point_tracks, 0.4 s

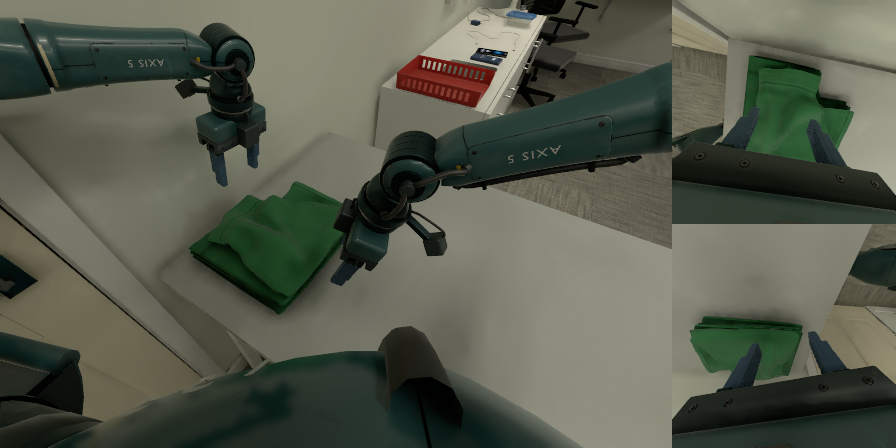R 13 56 482, -33 57 75, -22 73 -65, 66. L -190 -105 573, -17 66 73, 55 -55 62, 67. Base. Head 12 48. Camera 1356, 0 -67 -74
0: (375.4, 213.7, 0.391)
1: (348.2, 237.5, 0.510)
2: (337.3, 280.1, 0.454)
10: (231.3, 110.7, 0.485)
11: (253.2, 159.3, 0.601)
12: (218.7, 179.1, 0.546)
base: (0.000, 0.000, 0.000)
head: (0.209, 0.839)

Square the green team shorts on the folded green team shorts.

0: (375.2, 213.7, 0.392)
1: (348.1, 237.4, 0.510)
2: (337.2, 280.1, 0.454)
10: (221.6, 134.9, 0.490)
11: (243.7, 177.2, 0.604)
12: (214.5, 197.1, 0.559)
head: (0.210, 0.838)
